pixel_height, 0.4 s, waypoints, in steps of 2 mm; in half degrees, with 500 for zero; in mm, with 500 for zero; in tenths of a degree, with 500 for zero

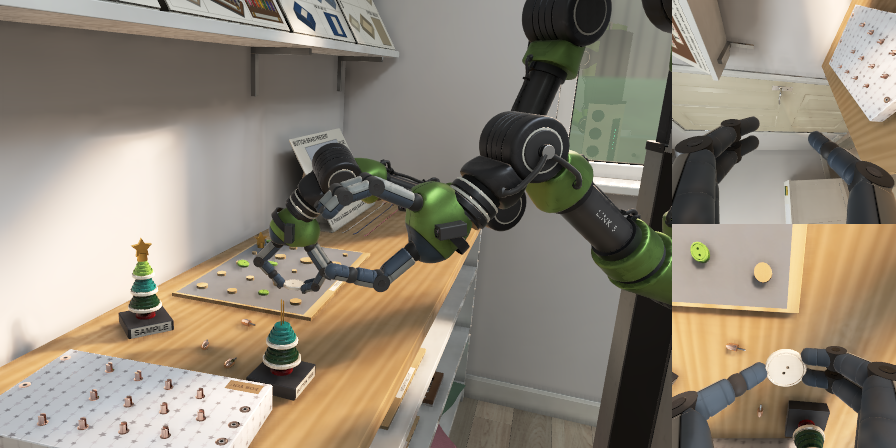R -64 386 951, 0 100 1, 98 1 -17, 31, tips 0 -24 129, 12 24 130, -12 24 130. L 6 173 570, -96 13 -26, 13 99 3, 53, tips 0 35 145, 12 -35 146, -12 -35 146. Base. Camera 1265, 1 26 96, 100 -4 0

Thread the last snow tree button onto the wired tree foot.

R289283464499475499485t500507496i500493497m500494498 L335238546500500500501t500500500i500500500m500500500 B500500500
